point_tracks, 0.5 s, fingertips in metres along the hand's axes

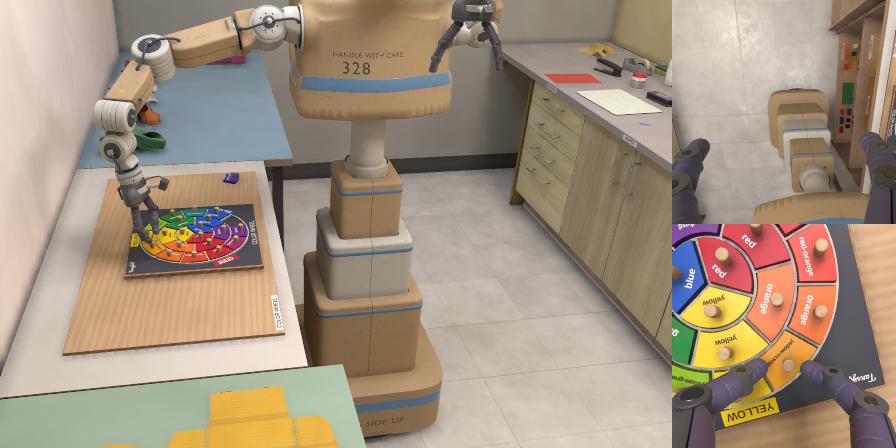R -454 24 1625, 20 87 45, -13 48 -87, 28, tips 0 -22 146, 0 22 146. L 281 -340 1415, -3 87 49, -98 6 -17, 126, tips 0 75 146, 0 -74 147. Base. Camera 897, 3 -87 -49
0: (134.3, 189.2, 1.571)
1: (154.3, 228.0, 1.646)
2: (147.2, 237.5, 1.605)
3 thumb: (0.000, -0.022, 0.146)
4 index: (0.000, 0.022, 0.146)
10: (473.4, 6.6, 1.356)
11: (433.4, 65.1, 1.403)
12: (498.0, 63.5, 1.428)
13 thumb: (0.000, 0.075, 0.146)
14 index: (0.000, -0.074, 0.147)
base: (0.000, 0.000, 0.000)

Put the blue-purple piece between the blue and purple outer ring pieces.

0: (160.4, 167.6, 1.656)
1: (175.8, 205.8, 1.732)
2: (169.5, 214.2, 1.691)
10: (473.5, 6.5, 1.357)
11: (433.4, 64.9, 1.403)
12: (498.0, 63.4, 1.428)
